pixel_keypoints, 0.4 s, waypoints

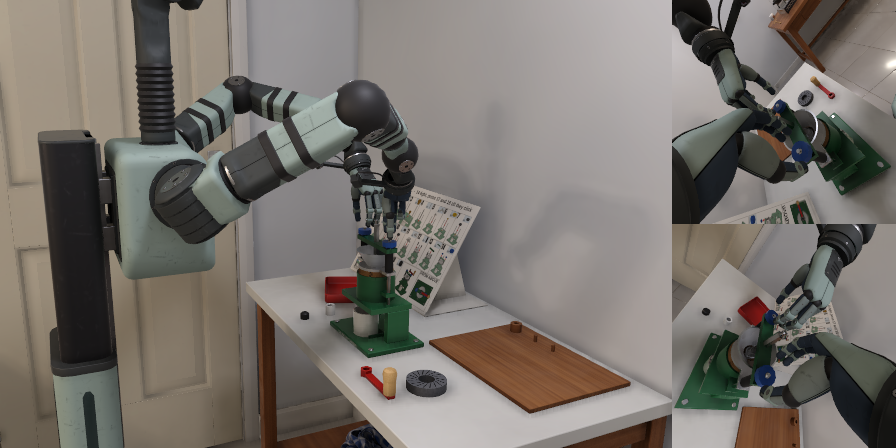R 115 15 1388, -1 97 24, 7 -24 97, 41, tips 13 12 104, 20 66 105, 5 67 105, -8 34 55. L 65 -11 1490, 0 97 24, -50 -21 84, 41, tips 13 -13 104, 20 -66 105, 5 -66 106, -8 -34 55. Base. Camera 609, 0 -97 -24

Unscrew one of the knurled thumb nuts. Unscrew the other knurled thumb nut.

R554438503544524511560517494t500505500i500495500m500495500r500500500 L528425503529497502526507503t500495500i500505500m500506500r500500500 B500500500
